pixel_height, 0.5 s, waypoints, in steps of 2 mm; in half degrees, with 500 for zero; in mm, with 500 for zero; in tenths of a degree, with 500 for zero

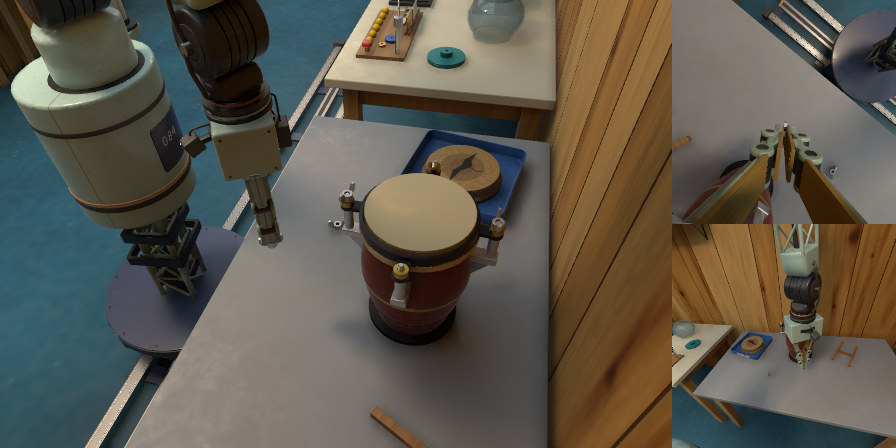R -151 588 563, 0 100 0, -23 0 97, 3. Base. Camera 1470, -5 72 70, 100 7 0

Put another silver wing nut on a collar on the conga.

R278183500500408500497 B500500500
